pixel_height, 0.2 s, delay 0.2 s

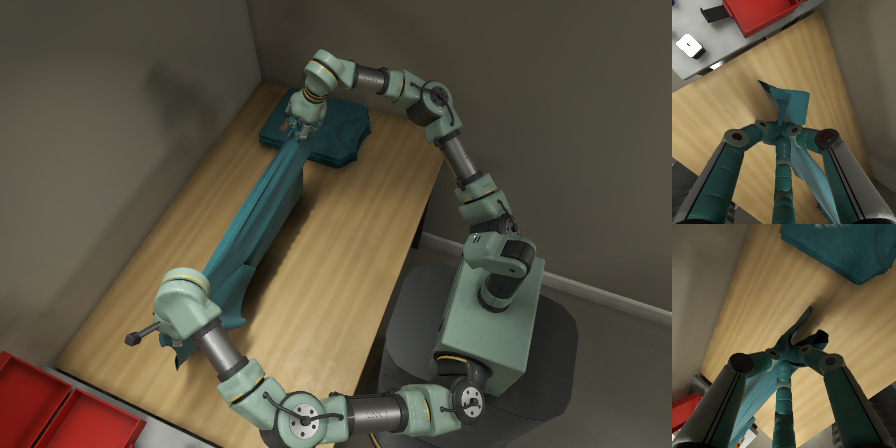R -128 935 911, -36 92 14, 86 39 -34, 2, tips 0 -5 146, 6 8 146, -11 6 144. L -357 933 358, -36 92 14, -86 -39 34, 1, tips 0 5 146, 7 -8 146, -8 -6 141. Base. Camera 1297, -2 84 54, 100 3 0

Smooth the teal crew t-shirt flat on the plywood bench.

R305115420503500508530t500528479i469477469m530483475 L179319420503500508526t500473480i469523469m521513483 B500500500
